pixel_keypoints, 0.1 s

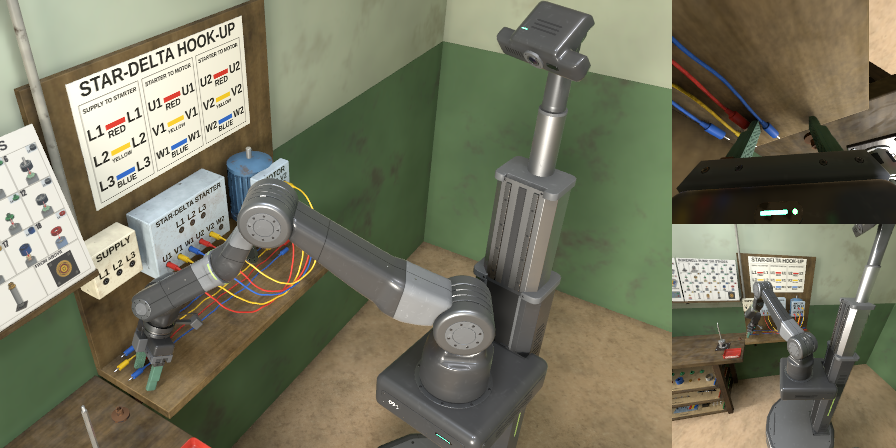R -439 345 1512, -32 88 36, 54 48 -69, 70. Base. Camera 1903, 0 -82 -57

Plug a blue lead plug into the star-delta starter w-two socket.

R321658500306712491314732509 B500500500
